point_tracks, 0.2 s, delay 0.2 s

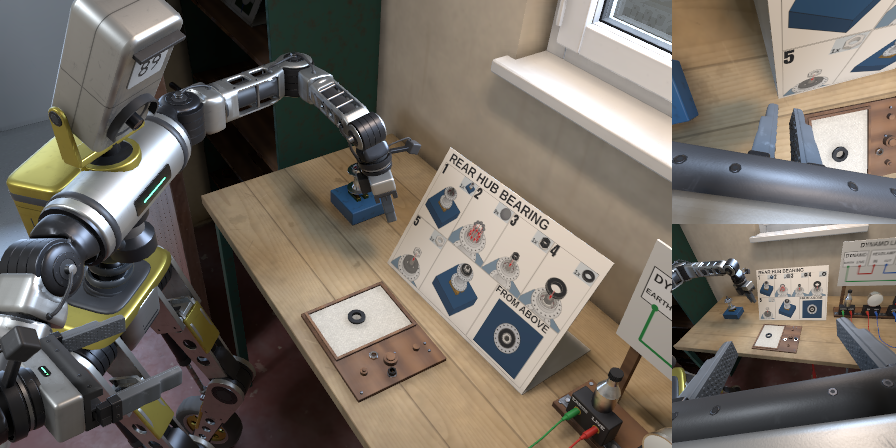R -221 144 719, 70 -24 68, 71 37 -60, 110. L 116 -23 1367, 26 76 59, 12 59 -80, 15. Base. Camera 1019, 0 -76 -65
0: (32.1, 394.8, 0.638)
1: (111.3, 323.1, 0.758)
2: (172.0, 380.0, 0.681)
10: (376.3, 166.9, 1.295)
11: (390.4, 216.8, 1.353)
12: (387.4, 207.6, 1.381)
base: (0.000, 0.000, 0.000)

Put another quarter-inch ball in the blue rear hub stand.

0: (32.1, 394.9, 0.638)
1: (111.3, 323.2, 0.758)
2: (172.0, 380.0, 0.681)
10: (385.7, 203.6, 1.243)
11: (401.4, 255.0, 1.295)
12: (401.7, 244.3, 1.323)
